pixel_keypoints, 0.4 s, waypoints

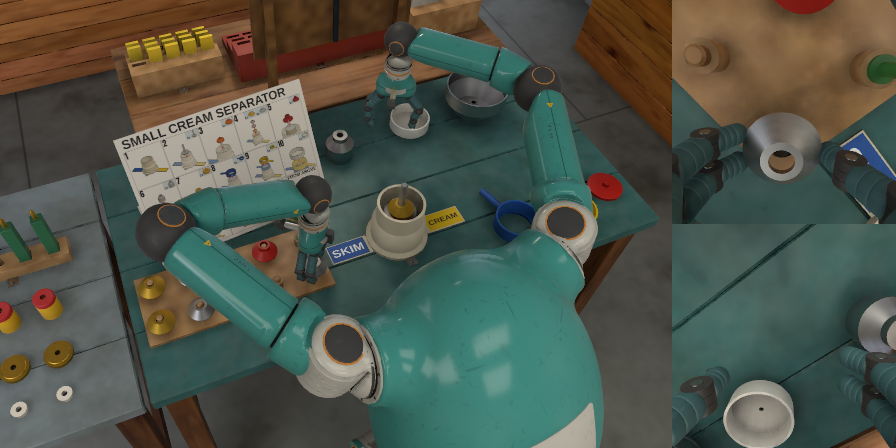R 135 -249 1501, -1 60 80, -99 -14 9, 80, tips 0 -49 145, 12 48 146, -12 48 147. L -46 85 1351, -1 60 80, 34 -75 57, 51, tips 0 34 145, 12 -35 147, -12 -34 146. Base. Camera 1174, 2 -60 -80

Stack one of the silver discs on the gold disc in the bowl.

R559287500574349500536341500t500500500i500500500m500500500 L518421443520464445511494449t500493499i500505499m500505499 B500500500
